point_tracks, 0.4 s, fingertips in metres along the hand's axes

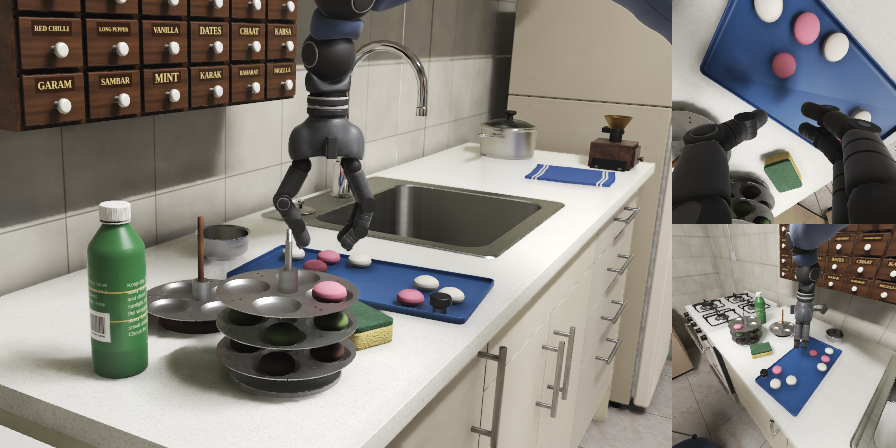R -16 15 1162, -2 97 25, 99 -2 17, 43, tips 0 -33 176, 15 32 178, -15 32 178. Camera 1307, 4 -97 -25
0: (325.6, 153.6, 1.133)
1: (303.3, 233.4, 1.157)
2: (344.5, 232.5, 1.167)
3 thumb: (0.000, -0.033, 0.176)
4 index: (0.015, 0.032, 0.178)
5 middle: (-0.015, 0.032, 0.178)

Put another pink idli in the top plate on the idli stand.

0: (316.0, 165.7, 1.197)
1: (294.4, 239.9, 1.228)
2: (333.9, 241.3, 1.227)
3 thumb: (0.000, -0.034, 0.176)
4 index: (0.015, 0.031, 0.178)
